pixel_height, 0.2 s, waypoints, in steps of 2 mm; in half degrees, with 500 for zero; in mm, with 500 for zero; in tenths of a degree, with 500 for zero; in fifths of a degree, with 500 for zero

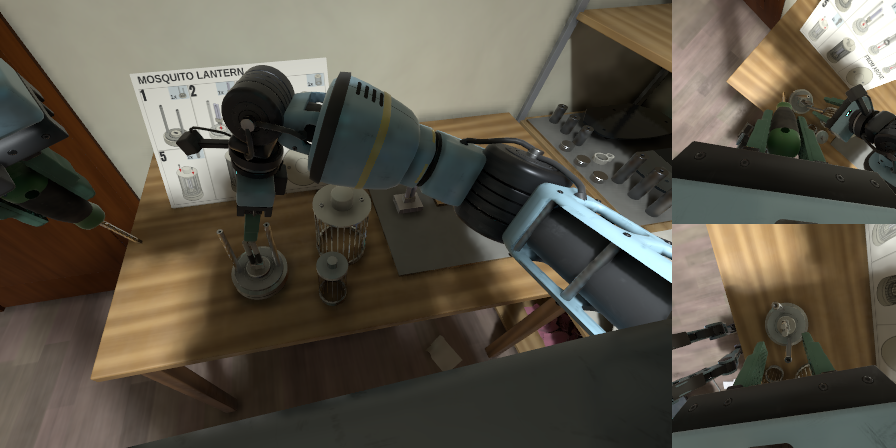R -142 397 317, -26 96 -5, -19 0 98, 49. L -249 199 184, -11 94 34, 77 -14 63, 32. Base. Head -12 52. Camera 1339, 0 79 61, 100 0 0

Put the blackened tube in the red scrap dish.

R249222467500500499497 L052197570500500500468 B500500500
